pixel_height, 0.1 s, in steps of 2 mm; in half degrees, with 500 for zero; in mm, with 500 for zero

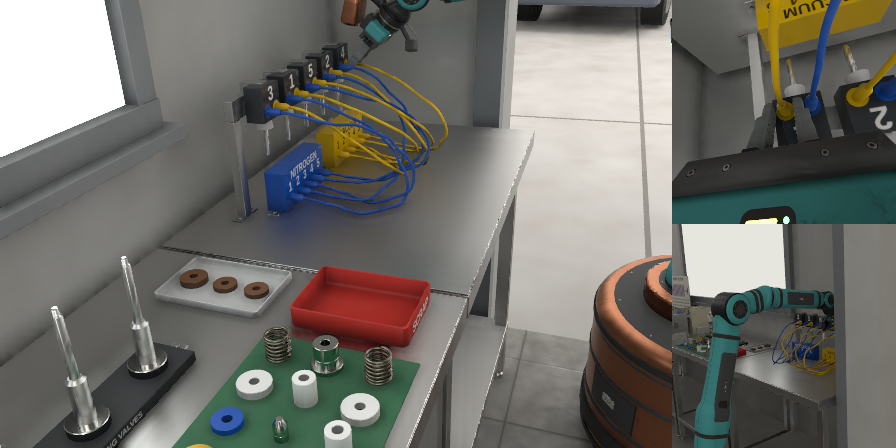R 28 334 1591, -62 74 26, -38 0 -93, 24. Camera 1349, -2 44 90, 100 6 0

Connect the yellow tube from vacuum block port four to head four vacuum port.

R357057511500500500500
